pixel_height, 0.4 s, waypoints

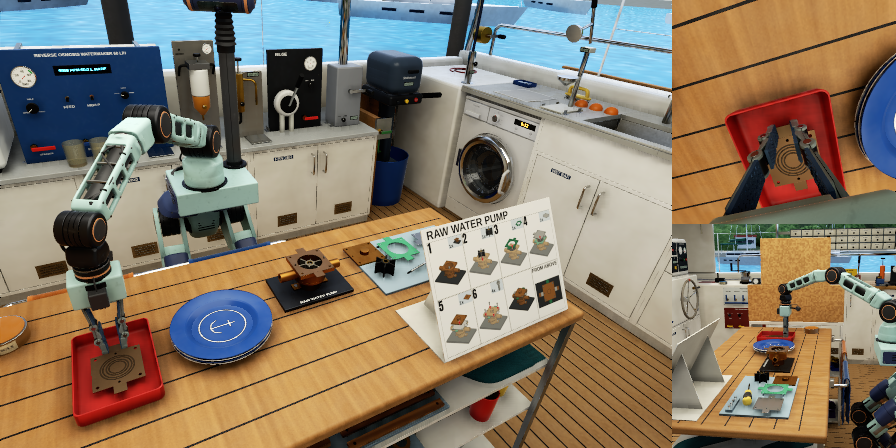R -446 709 683, 0 100 0, 88 0 47, 23. Base. Camera 745, 2 50 87, 100 -5 0

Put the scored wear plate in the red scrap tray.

R113343028499500500477 B500500500
